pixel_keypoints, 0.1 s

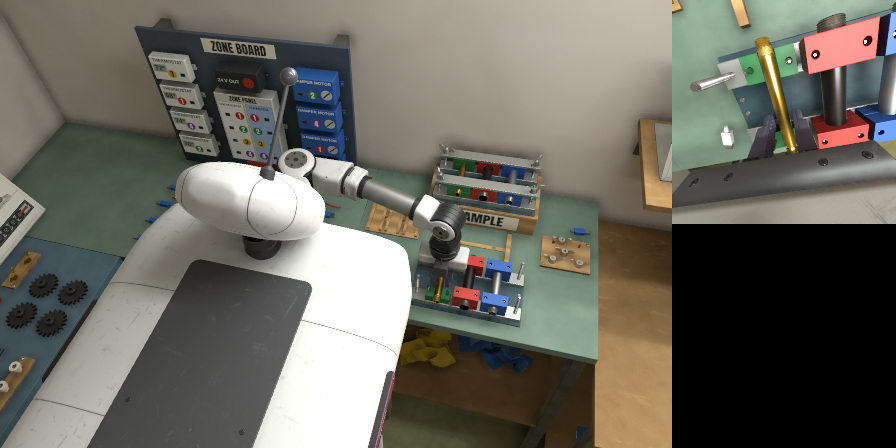R 257 138 1341, 8 64 76, 95 17 -25, 25. Base. Camera 2034, -8 -64 -76

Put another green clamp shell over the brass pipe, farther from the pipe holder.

R606536497593577498614583497
